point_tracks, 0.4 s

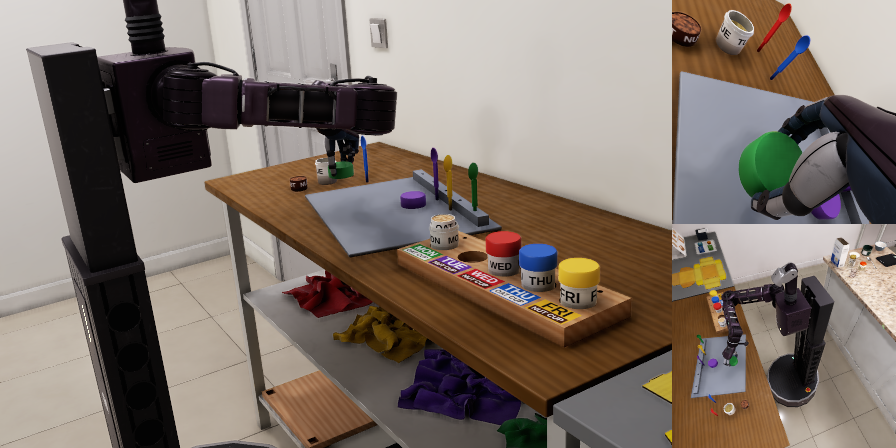R 10 -131 1653, 10 93 34, 44 -35 83, 52, tips 13 6 104, 20 71 105, 5 71 105, -8 35 48, -18 35 43. Base. Camera 549, -9 -94 -34
0: (334.3, 114.5, 1.612)
1: (332.5, 170.5, 1.623)
2: (346.0, 161.6, 1.683)
3: (0.013, 0.006, 0.104)
4: (0.020, 0.071, 0.105)
5: (0.005, 0.071, 0.105)
6: (-0.008, 0.035, 0.048)
7: (-0.018, 0.035, 0.043)
base: (0.000, 0.000, 0.000)

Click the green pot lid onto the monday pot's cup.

0: (356.6, 112.4, 1.524)
1: (353.8, 170.5, 1.543)
2: (368.9, 163.6, 1.585)
3: (0.013, 0.025, 0.103)
4: (0.019, 0.061, 0.104)
5: (0.005, 0.061, 0.103)
6: (-0.009, 0.036, 0.047)
7: (-0.019, 0.035, 0.042)
